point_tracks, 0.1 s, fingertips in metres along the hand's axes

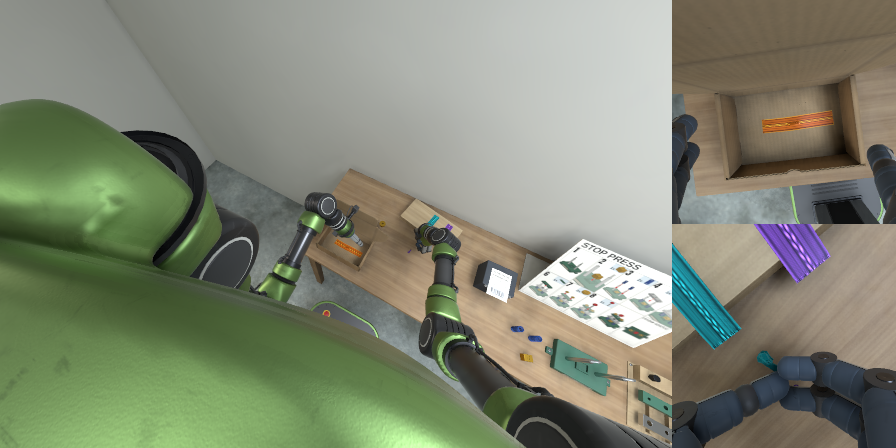R 373 90 1007, 6 41 91, 26 87 -41, 0, tips 0 -5 129, 12 4 131, -12 3 130. L 39 28 863, 15 17 97, 73 65 -22, 126, tips 0 75 145, 12 -74 147, -12 -74 147. Base. Camera 981, 0 -44 -90
0: (426.3, 233.3, 0.898)
1: (417.0, 241.0, 1.011)
2: (418.8, 245.1, 1.003)
3 thumb: (0.000, -0.005, 0.129)
4 index: (0.012, 0.004, 0.131)
5 middle: (-0.012, 0.003, 0.130)
10: (341.4, 225.1, 0.747)
11: (359.3, 242.8, 0.847)
12: (331.4, 217.9, 0.880)
13 thumb: (0.000, 0.075, 0.145)
14 index: (0.012, -0.074, 0.147)
15 middle: (-0.012, -0.074, 0.147)
base: (0.000, 0.000, 0.000)

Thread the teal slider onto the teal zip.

0: (424.4, 228.2, 0.909)
1: (414.3, 237.0, 1.022)
2: (415.4, 241.1, 1.013)
3 thumb: (0.000, -0.004, 0.128)
4 index: (0.012, 0.002, 0.129)
5 middle: (-0.012, 0.002, 0.129)
10: (341.3, 225.1, 0.747)
11: (359.3, 242.8, 0.847)
12: (331.4, 218.0, 0.880)
14 index: (0.012, -0.074, 0.146)
15 middle: (-0.012, -0.074, 0.146)
